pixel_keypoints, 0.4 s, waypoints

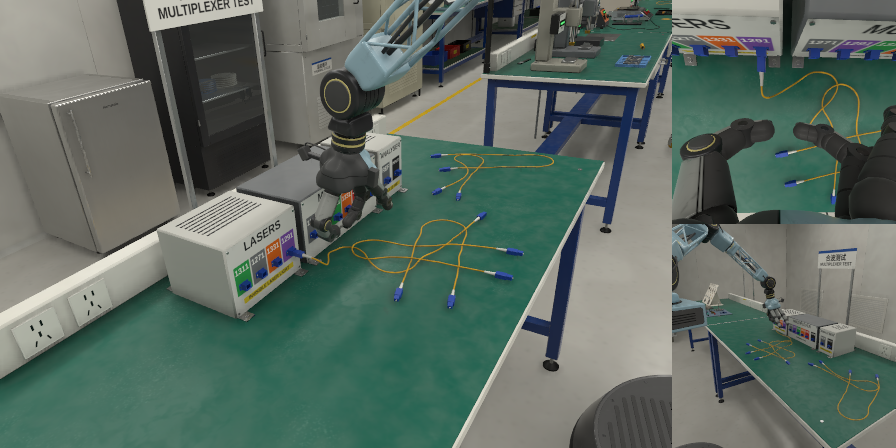R 9 12 998, -6 83 55, 58 -42 70, 22, tips 0 -24 157, 30 125 156, 0 22 160, -30 125 157. Camera 585, -7 -89 -46

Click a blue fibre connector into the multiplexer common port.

R592347501569436494572428495t500500500i500501501m500501500r500500500
